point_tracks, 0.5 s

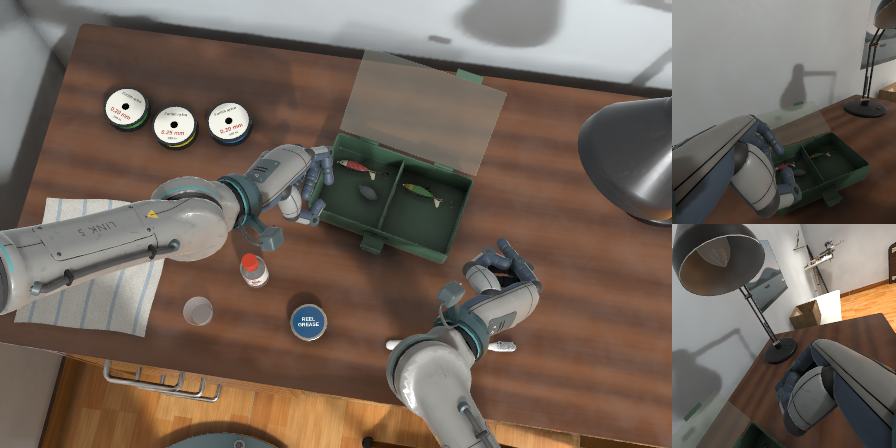R 211 28 856, 3 -70 71, 99 10 6, 0, tips 22 45 80, 18 50 119, 6 36 86, -9 32 78, -20 32 71. L -12 -39 894, 54 32 78, -34 93 -15, 6, tips 18 -30 104, 18 -66 105, 7 -36 86, -8 -31 79, -18 -32 70. Camera 1721, -1 -30 -95
0: (515.0, 320.9, 0.770)
1: (492.0, 244.5, 0.855)
2: (507.3, 246.0, 0.856)
3: (0.022, 0.045, 0.080)
4: (0.018, 0.050, 0.119)
5: (0.006, 0.036, 0.086)
6: (-0.009, 0.032, 0.078)
7: (-0.020, 0.032, 0.071)
10: (270.9, 158.7, 0.801)
11: (322.4, 203.0, 0.893)
12: (329.0, 185.3, 0.896)
13: (0.018, -0.030, 0.104)
14: (0.018, -0.066, 0.105)
15: (0.007, -0.036, 0.086)
16: (-0.008, -0.031, 0.079)
17: (-0.018, -0.032, 0.070)

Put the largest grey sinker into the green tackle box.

0: (515.1, 320.6, 0.771)
1: (492.1, 244.3, 0.856)
2: (507.4, 245.9, 0.857)
3: (0.021, 0.045, 0.080)
4: (0.018, 0.049, 0.119)
5: (0.006, 0.036, 0.087)
6: (-0.009, 0.031, 0.078)
7: (-0.019, 0.032, 0.071)
10: (261.0, 162.4, 0.794)
11: (317.5, 205.2, 0.884)
12: (323.3, 187.2, 0.888)
14: (0.018, -0.067, 0.106)
16: (-0.008, -0.031, 0.078)
17: (-0.018, -0.033, 0.071)
